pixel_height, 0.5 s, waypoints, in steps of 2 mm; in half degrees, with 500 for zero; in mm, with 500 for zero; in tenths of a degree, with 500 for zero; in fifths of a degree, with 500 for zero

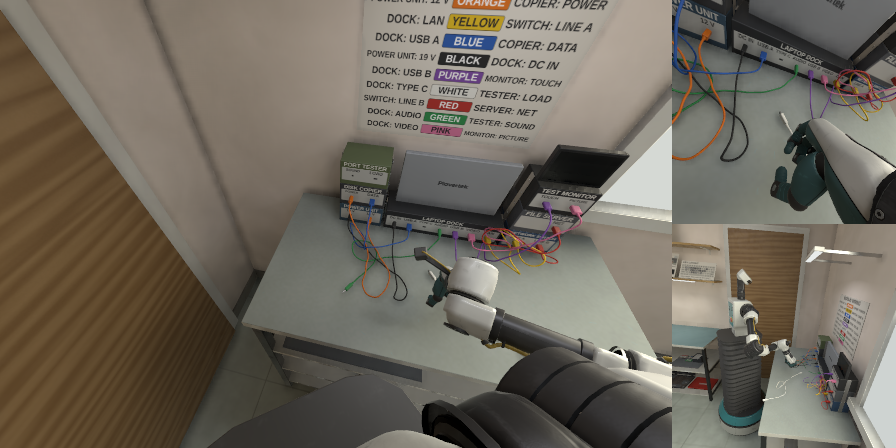R 253 638 330, -24 97 -10, 54 22 81, 10, tips 18 29 107, 18 65 108, 7 43 74, -10 40 66, -22 39 60. Base. Head -21 47. Camera 1498, 0 73 68, 100 0 0

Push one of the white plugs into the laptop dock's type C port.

R450306431444462493500t500500500i500499500m500500500r500499500l500500500 B500500500 E500500
